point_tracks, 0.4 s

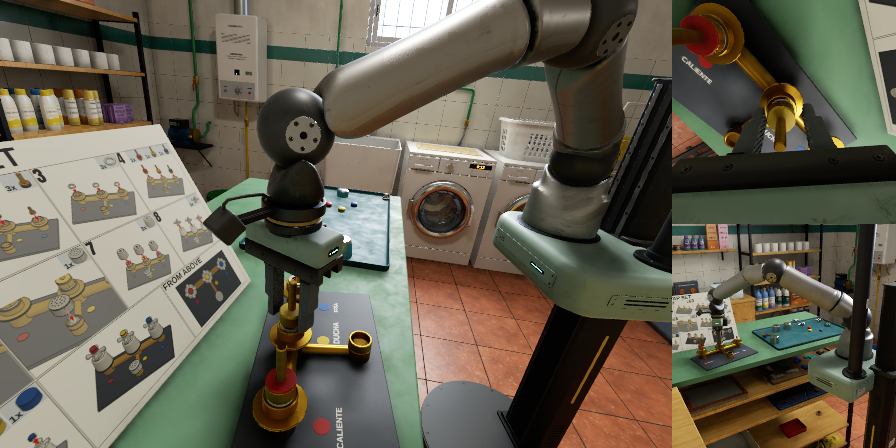R -58 111 402, -8 92 39, -82 -28 49, 40. Base. Camera 1210, 8 -92 -39
0: (292.4, 223.9, 0.355)
1: (308.0, 320.8, 0.387)
2: (272.3, 301.0, 0.417)
base: (0.000, 0.000, 0.000)

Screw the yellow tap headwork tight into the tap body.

0: (292.8, 224.5, 0.354)
1: (312.1, 317.4, 0.394)
2: (268.5, 305.2, 0.408)
